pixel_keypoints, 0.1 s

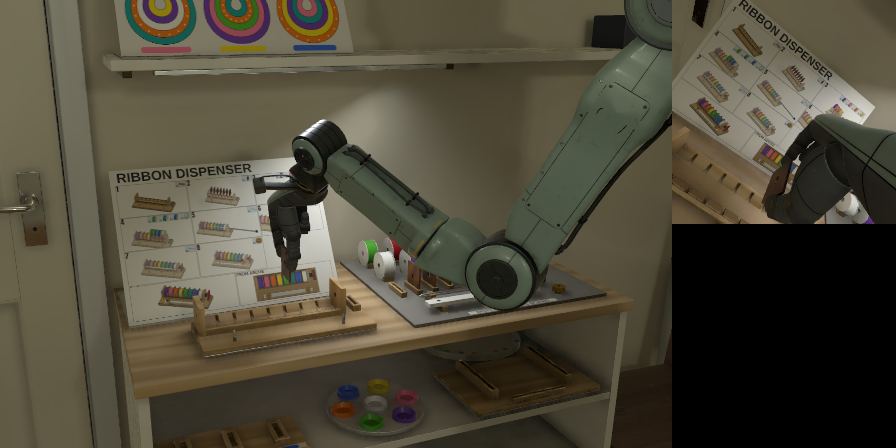R -91 57 1278, -2 94 34, -35 -33 88, 28, tips 20 24 148, 20 89 150, 8 54 75, -14 52 67. Base. Camera 542, 0 -96 -28

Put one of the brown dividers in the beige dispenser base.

R422458478425557485420547475t501512498i501488497m500499501r500499501 B500500500
